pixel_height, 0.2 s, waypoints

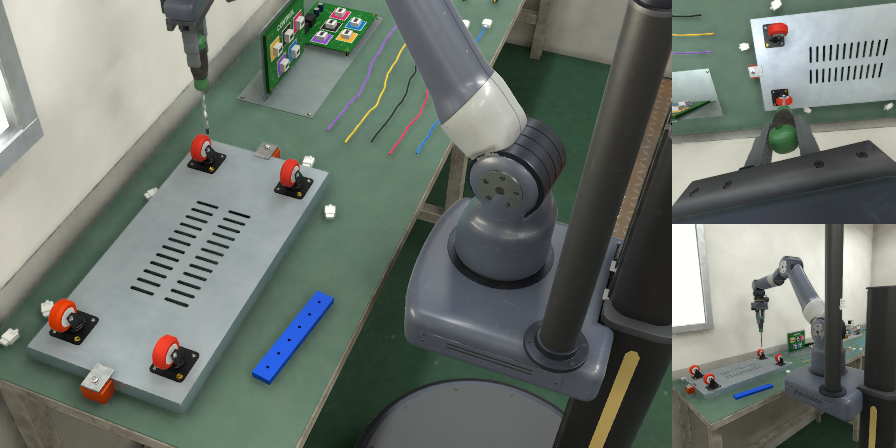R -230 794 1208, 0 100 0, -19 0 -98, 31. Base. Camera 1049, 0 70 71, 100 0 0

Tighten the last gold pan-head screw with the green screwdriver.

R191043260500446500490
